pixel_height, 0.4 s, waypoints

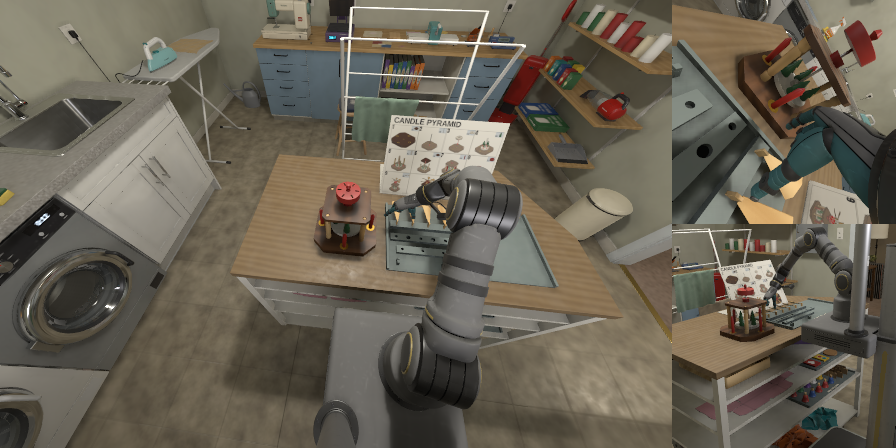R 229 641 493, 2 99 14, -99 0 12, 61, tips 13 -11 103, 13 89 104, 5 37 64. Base. Camera 709, 0 81 58, 100 0 0

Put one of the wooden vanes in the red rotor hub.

R398216061500500500487t500509502i499485502m500500499 B500500500
